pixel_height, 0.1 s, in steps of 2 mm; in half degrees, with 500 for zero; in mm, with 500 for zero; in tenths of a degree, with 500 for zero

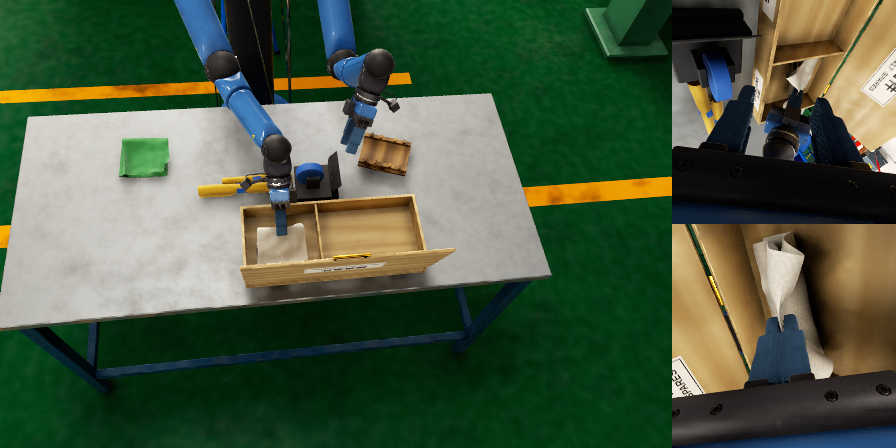R -44 1376 726, 9 72 -69, -9 69 71, 4. L 129 1233 917, -28 78 -56, 15 -54 -83, 54. Base. Camera 2312, 7 88 48, 100 -8 0

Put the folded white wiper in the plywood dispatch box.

R280229466501500500496 B500500500
